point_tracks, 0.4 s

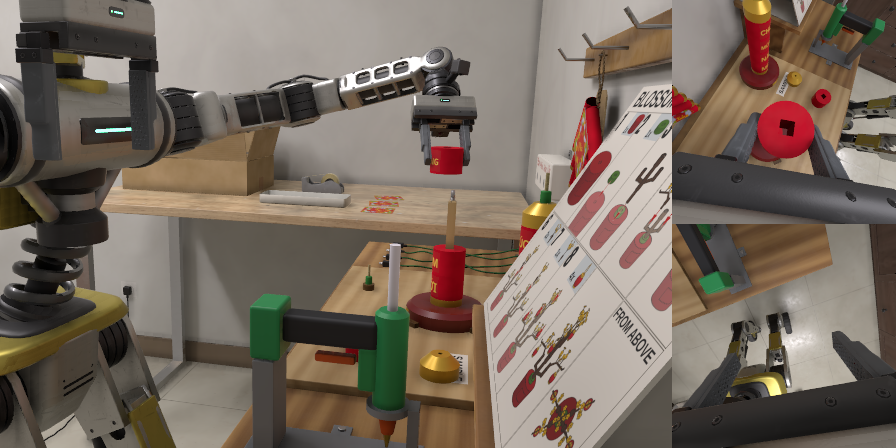R -207 -73 526, -2 98 20, -33 18 -93, 110. L 192 -116 1038, -2 87 -49, -100 -2 0, 55. Base. Camera 392, 2 -98 -20
0: (90.8, -4.7, 0.502)
1: (145.0, 136.0, 0.586)
2: (41.2, 144.2, 0.465)
10: (441.1, 102.7, 1.097)
11: (424.3, 155.6, 1.038)
12: (467.3, 156.7, 1.038)
base: (0.000, 0.000, 0.000)

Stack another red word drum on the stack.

0: (90.9, -4.6, 0.501)
1: (145.1, 136.1, 0.586)
2: (41.3, 144.4, 0.465)
10: (459.2, 102.5, 1.075)
11: (433.2, 155.7, 1.026)
12: (476.0, 157.6, 1.011)
